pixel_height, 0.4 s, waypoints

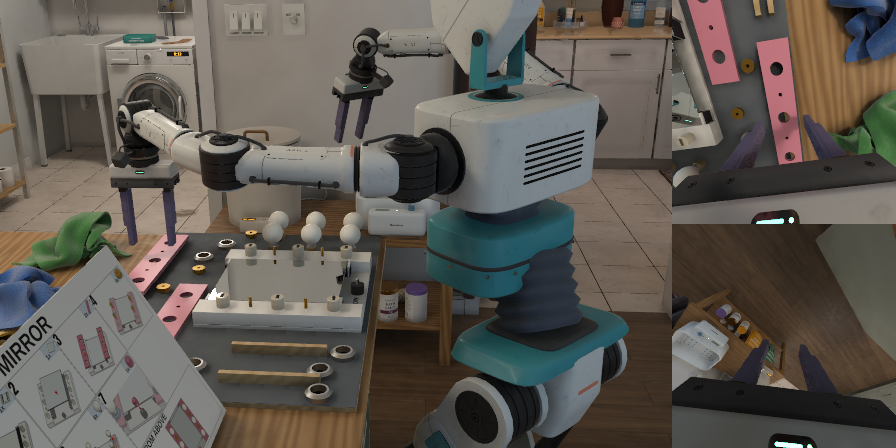R 24 477 1950, -19 95 26, -82 0 -58, 56. L -396 574 1475, 0 100 0, -99 0 11, 72. Base. Camera 651, -1 35 94, 100 2 0

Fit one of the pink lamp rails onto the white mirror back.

R348134174 L154256036500501501500
